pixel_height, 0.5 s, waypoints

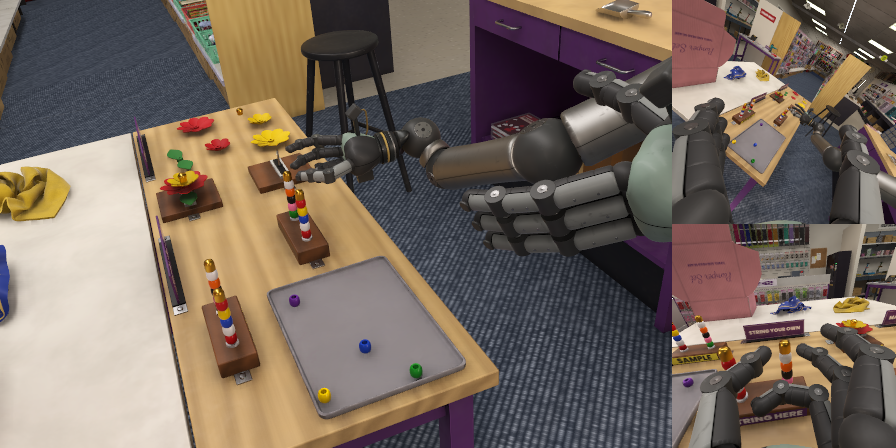R -130 538 1058, -97 5 -24, -24 -1 97, 28, tips 0 -24 145, 23 49 147, 0 22 147, -23 -22 98. L 134 235 448, -63 15 76, 66 -41 63, 126, tips 0 76 145, 23 -74 147, 0 -74 147, -23 -74 147. Base. Camera 668, -7 53 85, 99 12 0

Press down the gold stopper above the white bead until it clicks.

R347145155507504476501t500500500i500500500m500500500r500500500 L544149433500500500500 B500500500
